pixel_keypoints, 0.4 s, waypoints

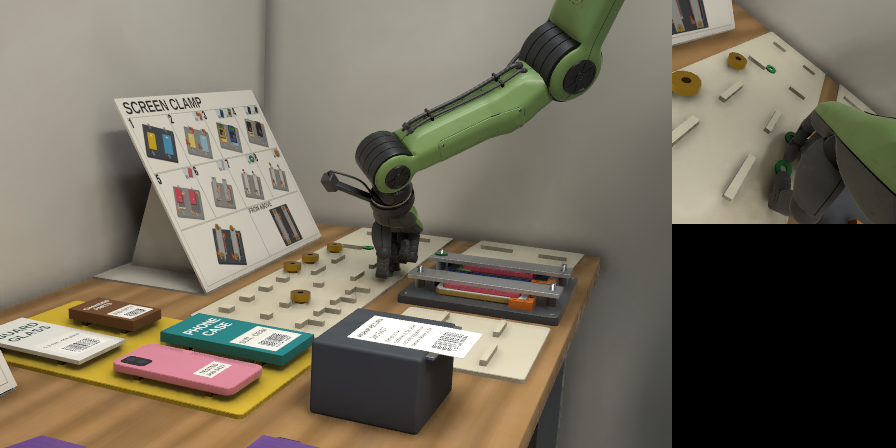R 81 84 1307, -4 98 20, 34 -18 92, 6, tips 18 32 106, 18 61 108, 7 44 66, -10 41 59. Base. Camera 345, 4 -98 -20

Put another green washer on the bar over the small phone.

R557437491551555496554550492t500502499i501497498m500501499r500501499 B500500500
